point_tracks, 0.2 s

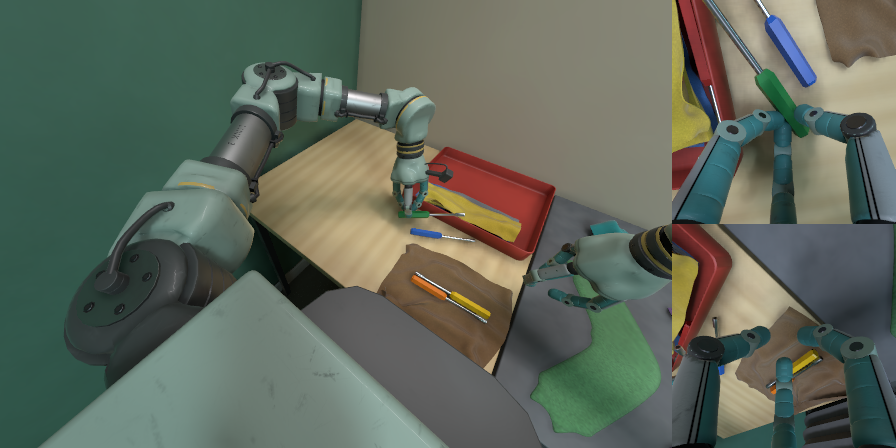R 382 104 408, -4 43 90, -50 77 -39, 31, tips 0 -24 147, 20 11 147, -20 12 147. L 197 -40 602, 17 80 57, -32 59 -74, 7, tips 0 20 146, 5 -5 146, -6 -5 146. Base. Camera 481, 0 -64 -77
0: (624.6, 261.8, 0.299)
1: (546.9, 268.3, 0.418)
2: (543.2, 292.5, 0.398)
3: (0.000, -0.024, 0.147)
4: (0.020, 0.011, 0.147)
5: (-0.020, 0.012, 0.147)
10: (408.8, 165.5, 0.534)
11: (407.8, 210.7, 0.592)
12: (408.5, 205.3, 0.612)
13: (0.000, 0.020, 0.146)
14: (0.005, -0.005, 0.146)
15: (-0.006, -0.005, 0.146)
base: (0.000, 0.000, 0.000)

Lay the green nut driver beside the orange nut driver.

0: (624.6, 261.8, 0.300)
1: (546.9, 268.2, 0.418)
2: (543.2, 292.6, 0.398)
4: (0.021, 0.011, 0.146)
5: (-0.021, 0.011, 0.147)
10: (408.4, 162.3, 0.527)
11: (407.5, 207.6, 0.588)
12: (408.0, 203.6, 0.603)
13: (0.000, 0.007, 0.141)
14: (-0.009, 0.005, 0.136)
15: (0.009, 0.005, 0.136)
